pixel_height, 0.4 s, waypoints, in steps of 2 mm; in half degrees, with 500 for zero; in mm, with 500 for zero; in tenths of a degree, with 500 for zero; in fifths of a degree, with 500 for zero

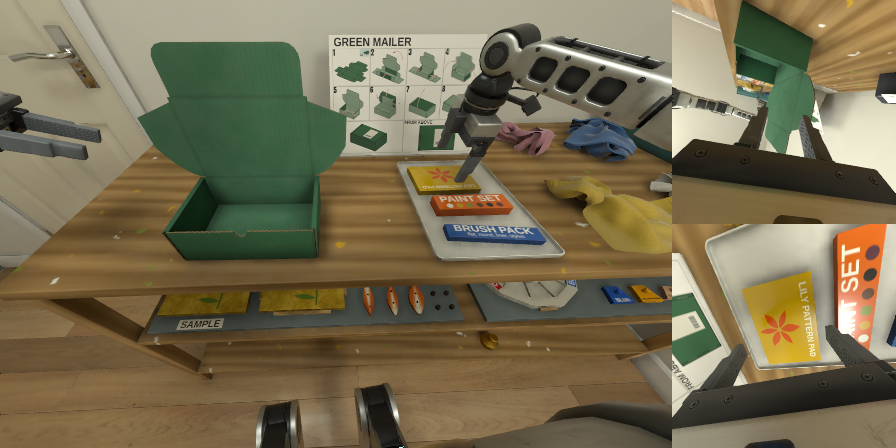R 269 271 471, -1 99 16, 5 16 -99, 110. L -374 154 316, 86 42 29, -32 0 95, 44. Base. Head -8 46. Camera 1143, 0 72 69, 100 0 0

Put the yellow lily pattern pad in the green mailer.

R445172417 L081141494 B500500500
